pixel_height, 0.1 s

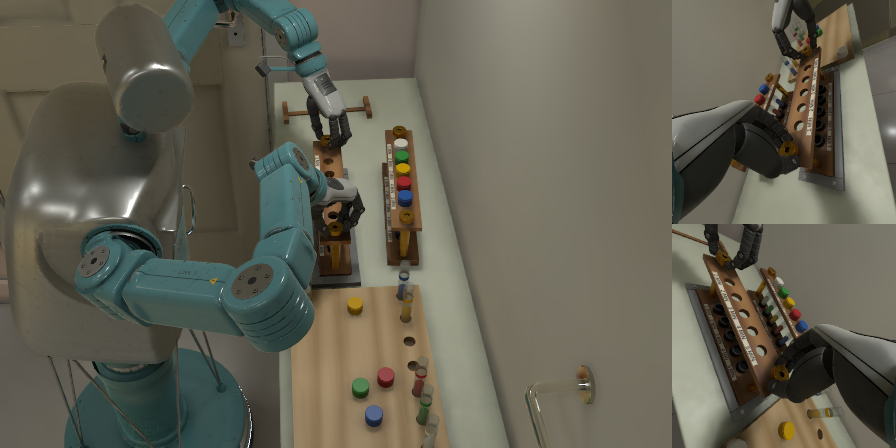R 1 940 912, 0 100 0, 83 0 56, 20, tips 15 30 124, 22 64 125, 4 66 125. L -15 940 1158, -1 100 0, -68 -1 73, 21, tips 16 -29 124, 22 -65 125, 4 -65 125. Base. Camera 1066, 0 72 70, 100 0 0

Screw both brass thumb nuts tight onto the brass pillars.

R334225126499553500485t501510497i499493498m500496499 L326137126500553499485t499492498i500506499m500503499 B500500500
